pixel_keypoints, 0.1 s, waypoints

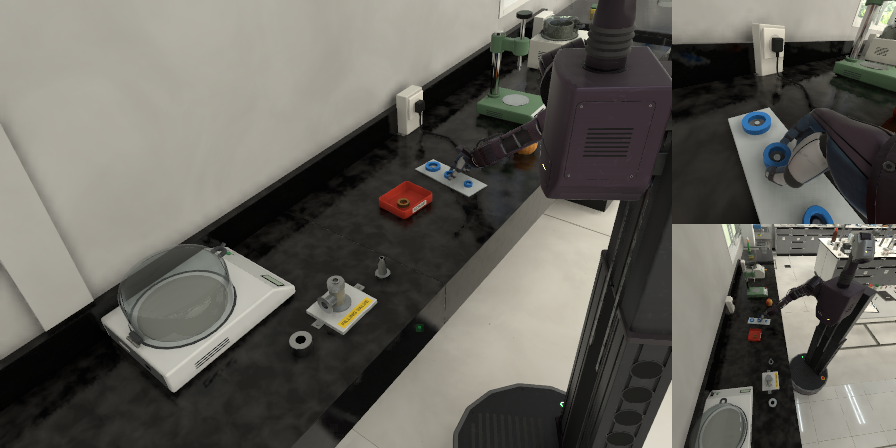R 368 -162 1726, -48 61 62, 21 -61 76, 20, tips 13 17 104, 13 61 106, 5 37 58, -8 34 52, -17 33 47. Base. Camera 970, -10 -79 -60

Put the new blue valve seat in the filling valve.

R638383500613426503614420497t500506499i500495500m500500498r500500498l501500500 B499499500
